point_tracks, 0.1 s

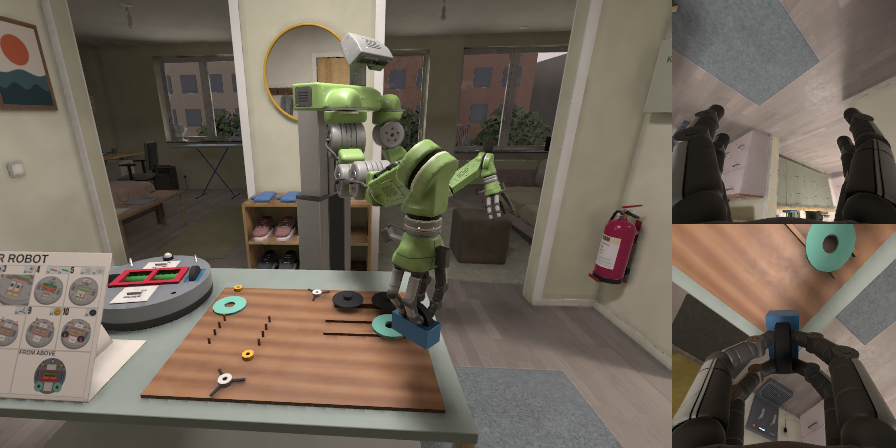R 146 155 592, 1 95 31, 79 -20 57, 12, tips 19 -15 146, 18 13 146, -18 13 146, -18 -14 146. L 762 -49 1506, 30 95 -3, 74 -22 64, 126, tips 18 74 147, 18 -74 147, -18 -74 147, -18 74 147. Base. Camera 506, -1 -95 -31
0: (420.0, 247.2, 0.554)
1: (409.7, 311.9, 0.583)
2: (421.2, 305.7, 0.601)
3: (0.019, -0.015, 0.146)
4: (0.018, 0.013, 0.146)
5: (-0.018, 0.013, 0.146)
6: (-0.018, -0.014, 0.146)
10: (492.6, 187.6, 1.509)
11: (507.3, 209.4, 1.552)
12: (494.1, 215.7, 1.459)
13: (0.018, 0.074, 0.147)
14: (0.018, -0.074, 0.147)
15: (-0.018, -0.074, 0.147)
16: (-0.018, 0.074, 0.147)
base: (0.000, 0.000, 0.000)

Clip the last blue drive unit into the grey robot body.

0: (420.7, 247.1, 0.554)
1: (412.3, 310.6, 0.586)
2: (419.7, 306.7, 0.598)
3: (0.019, -0.001, 0.140)
4: (0.018, -0.009, 0.135)
5: (-0.018, -0.008, 0.136)
6: (-0.018, 0.007, 0.136)
10: (492.8, 187.8, 1.509)
11: (507.4, 209.5, 1.553)
12: (494.2, 215.8, 1.459)
base: (-0.002, -0.001, -0.005)
